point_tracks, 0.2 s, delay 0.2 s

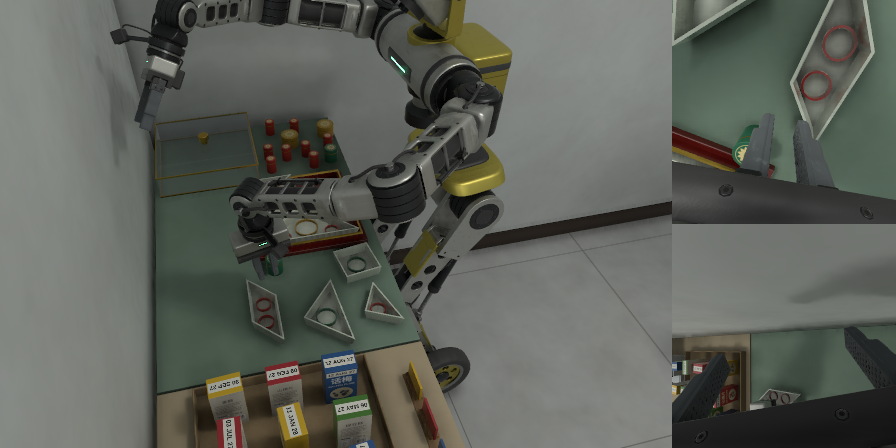R -369 -199 1087, -34 93 13, -39 -27 88, 110. L -145 99 1199, 7 71 70, -91 33 -24, 20. Base. Camera 1720, 0 -73 -68
0: (161.6, 58.4, 1.071)
1: (146.0, 122.8, 1.029)
2: (139.8, 115.7, 1.144)
10: (257.0, 230.3, 1.114)
11: (257.4, 273.3, 1.194)
12: (275.4, 266.7, 1.203)
base: (0.000, 0.000, 0.000)

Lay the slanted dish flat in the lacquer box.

10: (235.0, 256.5, 1.072)
11: (240.0, 298.1, 1.154)
12: (259.4, 292.9, 1.157)
